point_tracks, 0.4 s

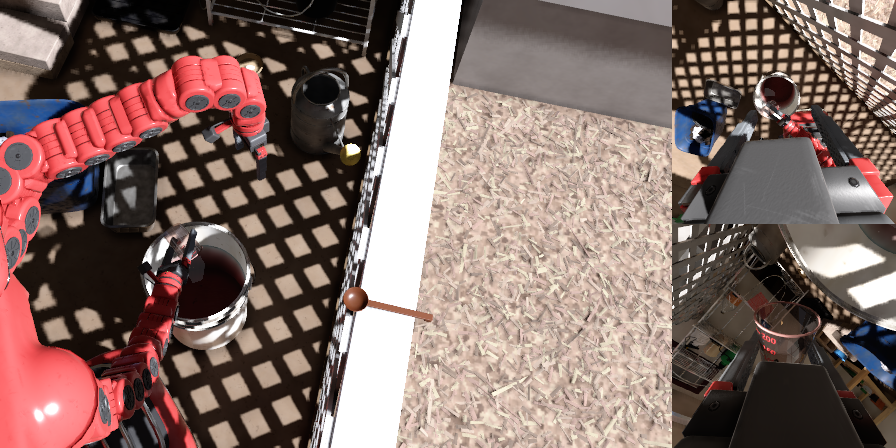R -411 38 1875, 10 -76 65, -83 30 48, 62. L -186 -140 1515, -8 44 90, 56 76 -33, 80. Camera 2230, 8 -44 -90
0: (171.1, 273.1, 1.797)
1: (193.4, 232.8, 1.855)
2: (171.5, 241.7, 1.895)
10: (247.3, 127.6, 1.408)
11: (261.3, 175.6, 1.499)
12: (237.5, 141.9, 1.532)

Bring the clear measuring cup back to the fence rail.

0: (171.2, 273.3, 1.798)
1: (187.3, 229.8, 1.848)
2: (177.8, 244.8, 1.903)
10: (244.1, 123.2, 1.412)
11: (258.8, 171.1, 1.504)
12: (234.0, 138.1, 1.536)
